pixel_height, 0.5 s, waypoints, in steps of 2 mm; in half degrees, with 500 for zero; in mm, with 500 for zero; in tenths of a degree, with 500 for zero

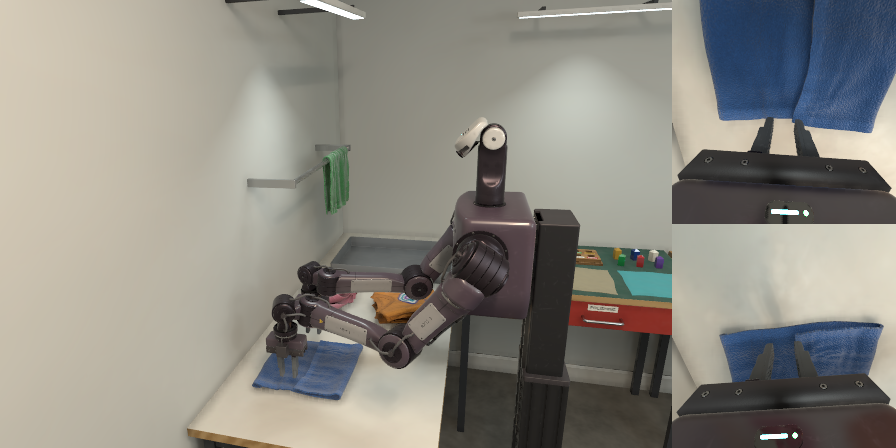R -107 849 1473, 0 100 0, 97 0 -26, 29. L -170 851 1234, 0 100 0, 97 0 -26, 29. Base. Camera 1713, -1 31 95, 100 4 0

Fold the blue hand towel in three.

R313329431 L288371431 B542498502
